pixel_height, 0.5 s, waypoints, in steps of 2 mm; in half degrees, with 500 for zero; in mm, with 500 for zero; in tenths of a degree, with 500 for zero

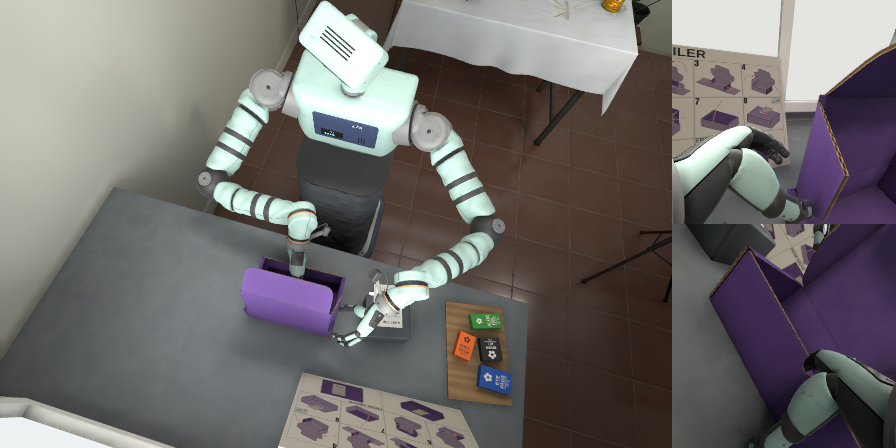R -59 1051 344, -15 99 -4, -4 -5 -100, 81, tips 13 -7 103, 17 84 106, 4 90 105. L 62 930 185, -75 64 16, 20 0 98, 54, tips 11 -4 104, 18 -71 105, 4 -72 105. Base. Camera 1863, 5 90 44, 100 -6 0

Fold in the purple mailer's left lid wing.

R294276402503500500486t500501500i502490502m500500500 L322319471500500500484t501493500i500510500m500509500 B500500500
